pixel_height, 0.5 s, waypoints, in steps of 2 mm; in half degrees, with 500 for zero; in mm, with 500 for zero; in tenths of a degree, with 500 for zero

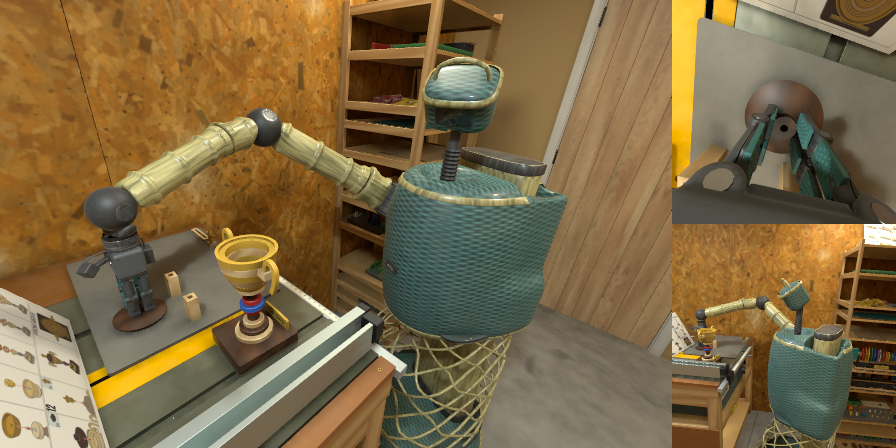R -438 470 562, 0 100 0, -71 0 70, 27. Base. Camera 1401, 2 41 91, 100 -4 0

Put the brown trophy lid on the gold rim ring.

R136293477500499500473 B500500500
